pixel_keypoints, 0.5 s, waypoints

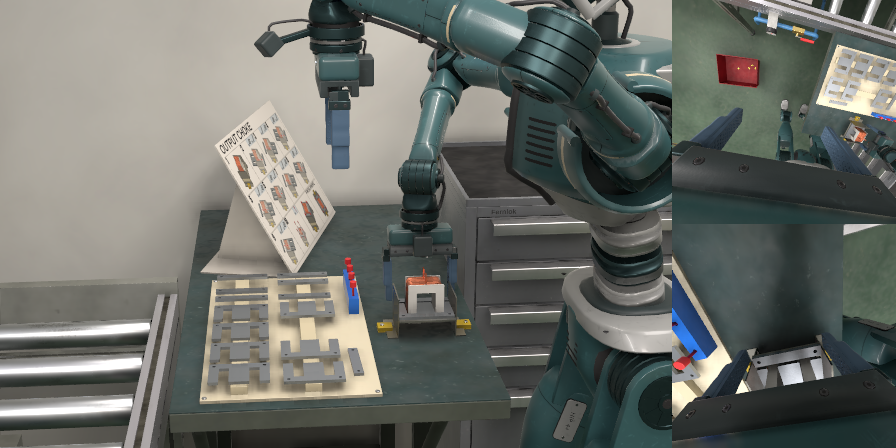R 150 121 2004, 2 97 24, 100 -4 6, 101. L 1 -97 1394, 1 95 31, -7 -31 95, 110. Base. Camera 788, -1 -95 -31

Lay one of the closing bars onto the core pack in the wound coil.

R582501503 L499240500 B499500500
